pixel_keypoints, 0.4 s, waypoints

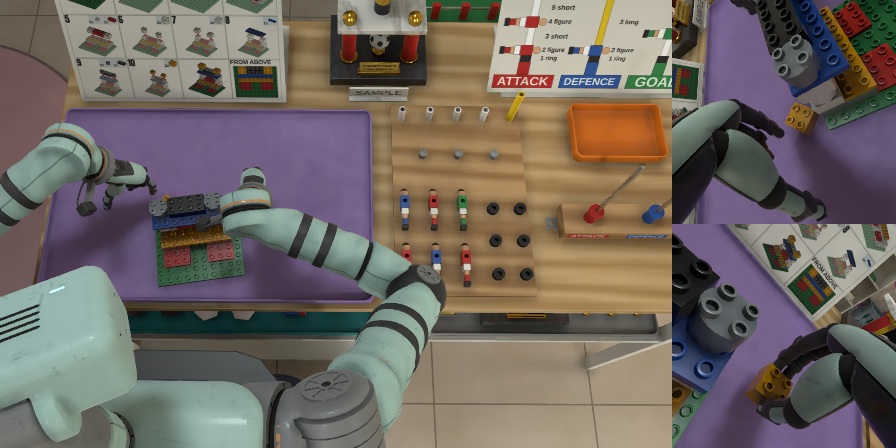R -149 -46 1172, 0 34 94, 1 -94 34, 26, tips 13 20 104, 20 59 105, 6 59 105. L -377 -49 1168, -27 47 84, -83 33 -45, 49, tips 13 3 105, 13 -82 105, 5 -36 62. Base. Camera 1949, 0 -35 -94

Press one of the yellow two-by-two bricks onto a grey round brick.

R382394417393453427394429423t501516495i499492498m500492497 L295405500275469499314449501t500501500i499500499m500500500 B500500500
